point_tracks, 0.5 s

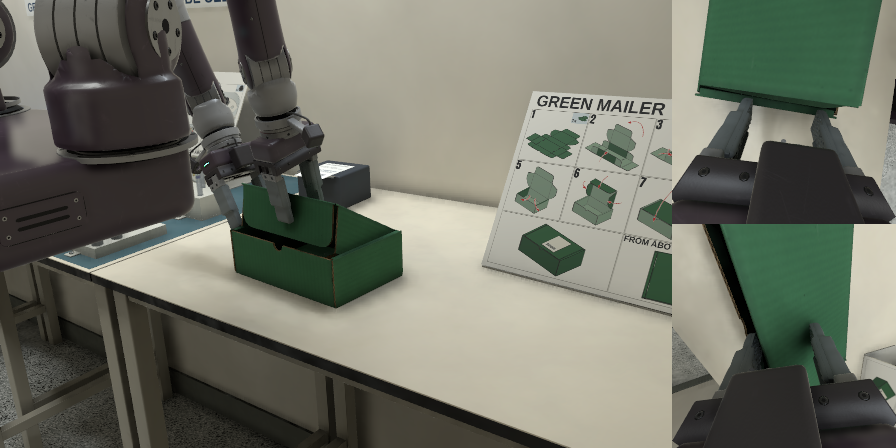R -56 -30 1104, 20 87 45, 67 -45 59, 57. L -142 -15 1223, 40 92 -5, -69 27 -67, 69. Base. Camera 448, -6 -95 -32
0: (281.1, 132.0, 1.051)
1: (281.2, 214.7, 1.081)
2: (316.0, 193.1, 1.127)
10: (225.5, 150.9, 1.229)
11: (232.0, 221.1, 1.193)
12: (272.0, 207.8, 1.253)
base: (0.000, 0.000, 0.000)

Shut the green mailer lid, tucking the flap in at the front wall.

0: (279.9, 146.1, 1.054)
1: (280.1, 228.0, 1.085)
2: (314.6, 206.3, 1.130)
10: (226.2, 153.1, 1.229)
11: (232.0, 223.6, 1.193)
12: (272.1, 210.5, 1.254)
